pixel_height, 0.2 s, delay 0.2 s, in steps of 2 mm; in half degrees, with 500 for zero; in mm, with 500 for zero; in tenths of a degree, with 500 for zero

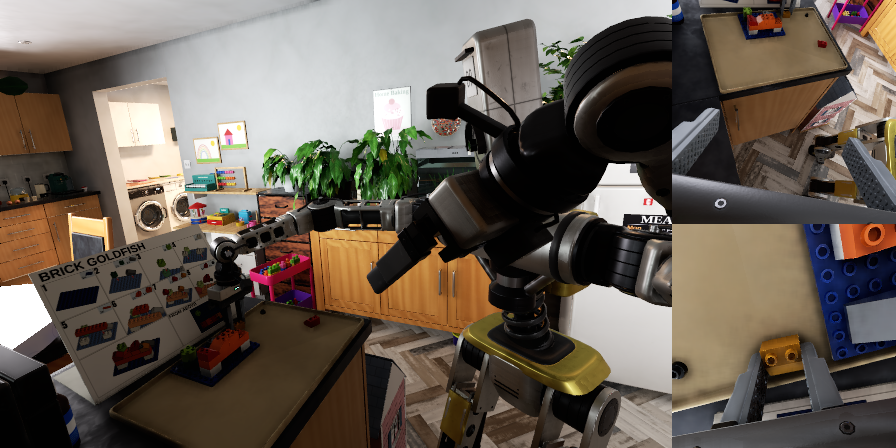R -305 480 867, 0 100 0, -50 0 -86, 30. L 81 131 338, -40 68 62, 83 -3 56, 110. Base. Camera 1413, -2 25 97, 100 7 0

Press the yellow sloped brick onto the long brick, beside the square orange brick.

R234319472500503500470 B500500500
